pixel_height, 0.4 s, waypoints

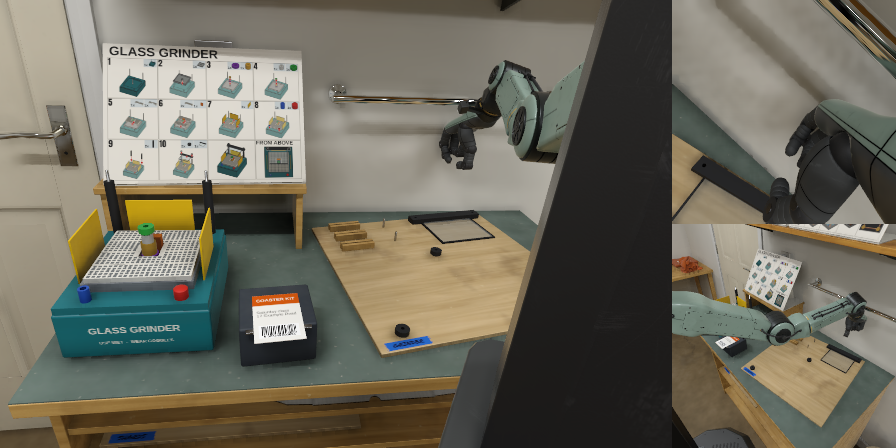R 326 348 1078, 0 100 -2, -29 2 96, 20, tips 22 29 129, 23 84 130, 8 53 90, -13 48 80. Base. Camera 509, 2 44 90, 100 -5 0

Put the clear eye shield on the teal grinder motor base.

R448197072i500499500m499500500r500500500 B500500500
